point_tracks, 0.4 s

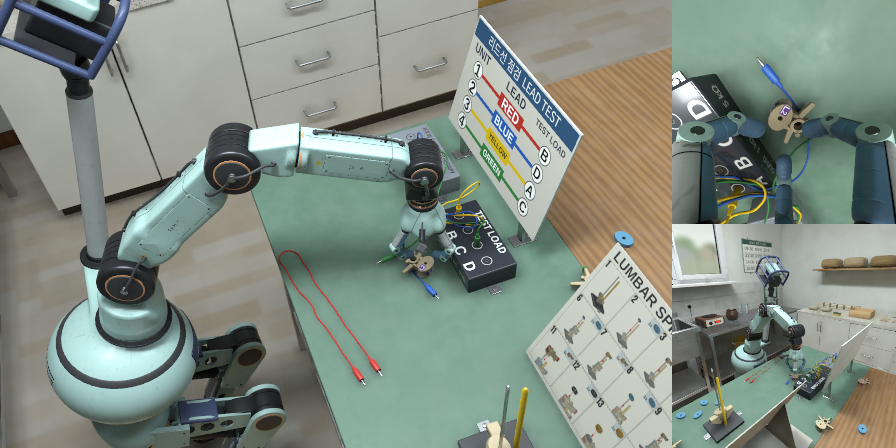R 183 57 1615, 9 67 74, -81 -39 44, 45, tips 0 -31 132, 26 15 133, -26 15 133. Base. Camera 1322, -10 -66 -74
0: (421.9, 211.3, 1.526)
1: (435.5, 256.2, 1.601)
2: (409.0, 243.9, 1.630)
3: (0.000, -0.031, 0.132)
4: (0.026, 0.015, 0.133)
5: (-0.026, 0.015, 0.133)
base: (0.000, 0.000, 0.000)

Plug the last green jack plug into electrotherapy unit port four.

0: (422.4, 219.5, 1.545)
1: (436.2, 263.8, 1.619)
2: (410.0, 251.6, 1.648)
3: (0.000, -0.031, 0.133)
